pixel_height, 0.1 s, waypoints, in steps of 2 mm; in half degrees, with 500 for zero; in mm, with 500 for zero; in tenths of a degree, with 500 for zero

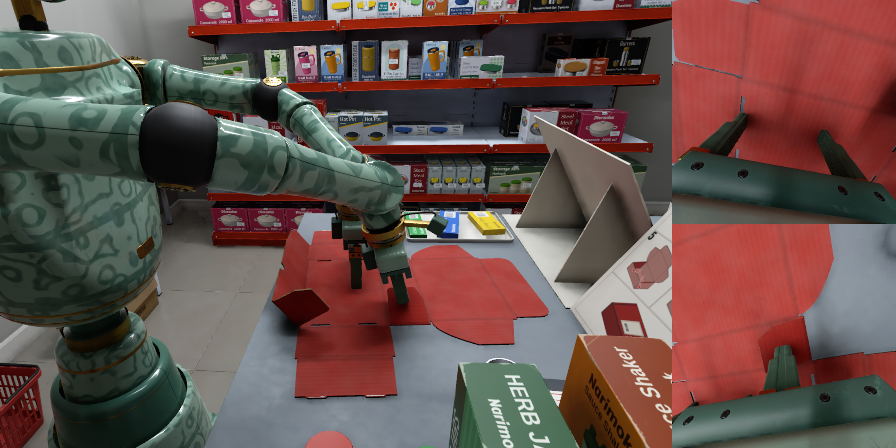R 102 412 598, 25 97 7, 1 6 -100, 0. L 26 436 733, 0 100 0, 0 0 -100, 97. Base. Camera 1301, -1 41 91, 100 3 0

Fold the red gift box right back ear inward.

R397297443502499499501 L354271428499501500499 B500500500
